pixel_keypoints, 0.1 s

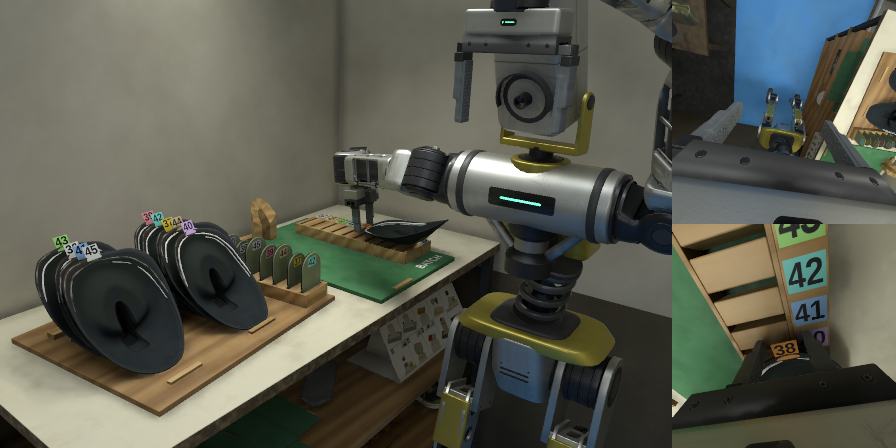R 84 5 1780, 8 97 24, 63 -24 74, 52. L 205 -127 699, -1 95 31, -77 -21 60, 110. Base. Camera 628, 1 -95 -31

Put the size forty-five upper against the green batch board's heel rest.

R524437498520499498533491498 L680180500
